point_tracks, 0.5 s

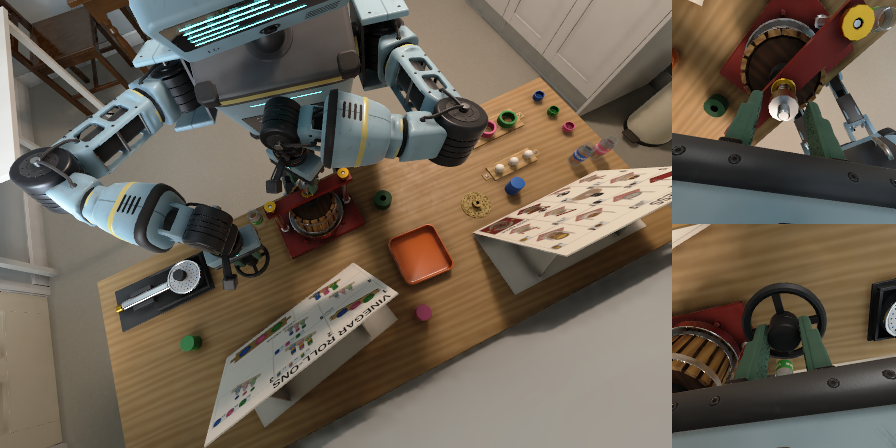R -211 83 740, 9 35 93, -90 43 -8, 31. L -76 -98 721, 8 35 93, -82 -50 26, 45. Base. Camera 851, -9 -35 -93
0: (228.0, 243.0, 0.628)
1: (258.0, 252.7, 0.742)
2: (238.7, 261.9, 0.738)
10: (292.0, 153.1, 0.609)
11: (292.2, 175.4, 0.729)
12: (314.0, 188.2, 0.712)
base: (0.000, 0.000, 0.000)

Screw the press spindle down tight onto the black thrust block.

0: (228.3, 213.3, 0.581)
1: (254.1, 231.5, 0.693)
2: (246.0, 235.3, 0.692)
10: (319.7, 131.1, 0.556)
11: (314.5, 159.7, 0.676)
12: (339.4, 171.9, 0.660)
